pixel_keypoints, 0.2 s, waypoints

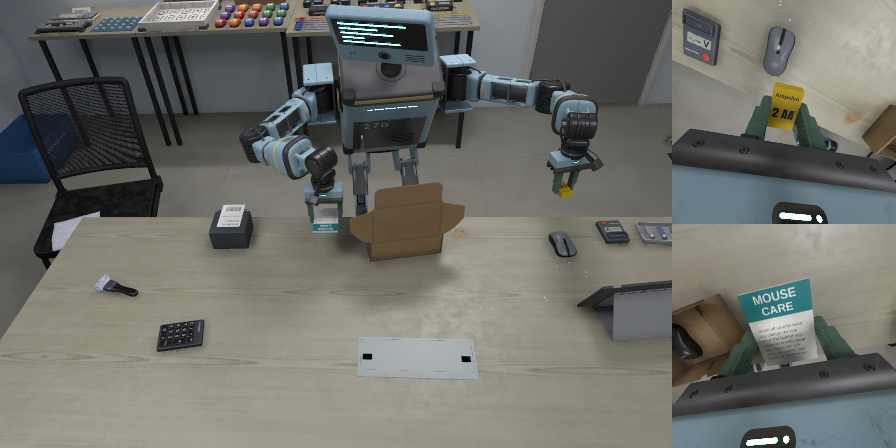R -30 -19 1570, 5 75 66, -100 2 6, 75. L 665 -107 1506, 7 75 66, -98 17 -9, 33. Base. Camera 1169, -6 -75 -66

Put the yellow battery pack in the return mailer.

R500433516516479514488479516 L734393500721446501728443499 B500500500
